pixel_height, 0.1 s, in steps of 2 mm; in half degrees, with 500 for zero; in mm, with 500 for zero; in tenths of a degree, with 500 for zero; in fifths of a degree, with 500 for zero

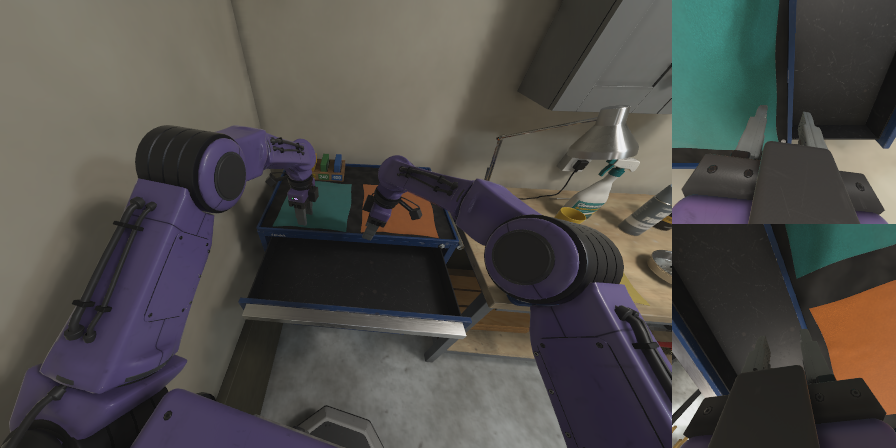R 102 498 473, -22 97 6, 28 1 96, 41. L -100 496 533, 0 100 0, -28 0 -96, 43. Base. Head 15 45. Camera 1524, 0 71 71, 100 0 0

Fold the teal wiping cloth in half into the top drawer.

R368229513500500500500 L304215514500500500500 B551501529 E499500
